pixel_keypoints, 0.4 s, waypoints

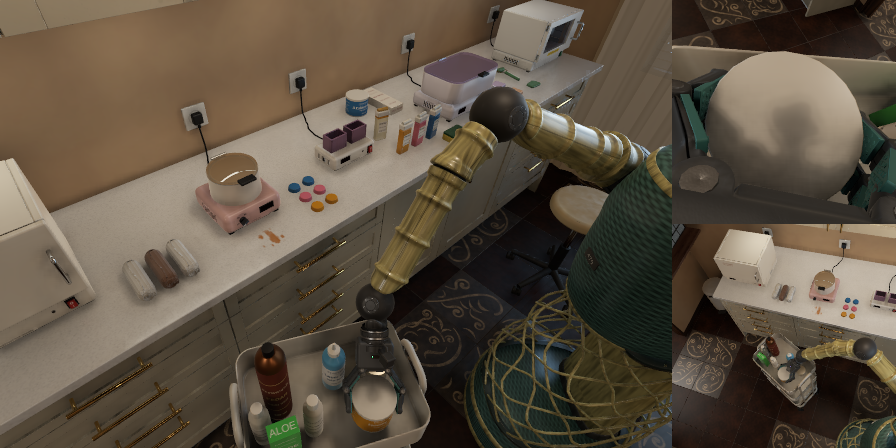R 83 406 886, -2 100 -2, -100 -2 -1, 97. Camera 1763, 2 -72 -69

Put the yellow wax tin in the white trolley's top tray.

R536699530558778530511777531
